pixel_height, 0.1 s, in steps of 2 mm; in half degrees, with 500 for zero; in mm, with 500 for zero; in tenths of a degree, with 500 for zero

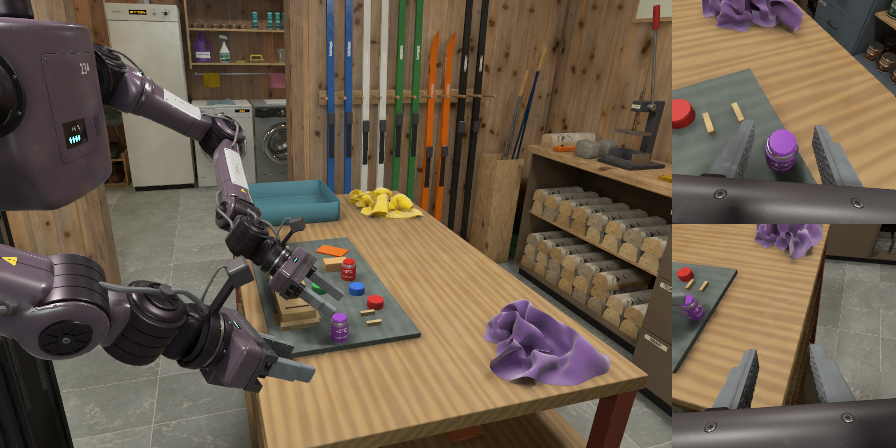R -50 381 492, 68 57 46, 56 0 -83, 45. L 1 460 775, 81 55 -21, -25 1 -97, 51. Base. Camera 1414, 0 36 93, 100 -1 0

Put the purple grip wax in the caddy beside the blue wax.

R293360517 L333303475 B500500500
